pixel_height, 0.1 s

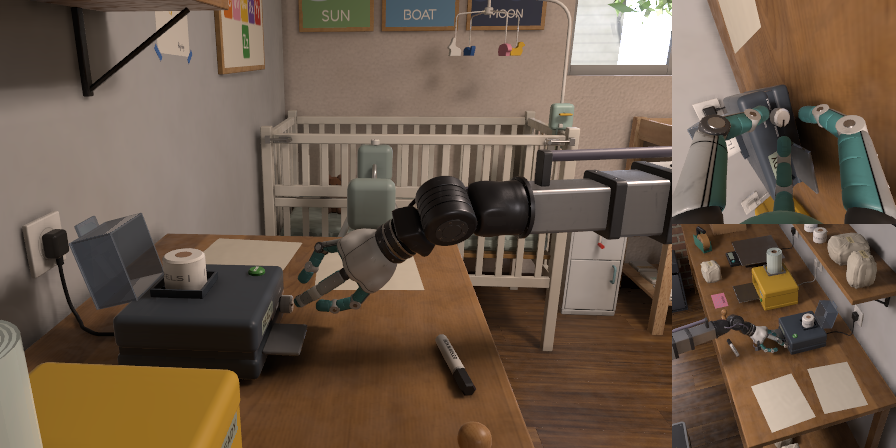R -40 347 763, -75 61 28, 26 65 -71, 40, tips 0 -28 147, 24 14 146, -24 14 146. Camera 408, 0 30 96, 100 1 0

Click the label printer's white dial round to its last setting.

R311305040501500502501t500500499i500500500m500500500
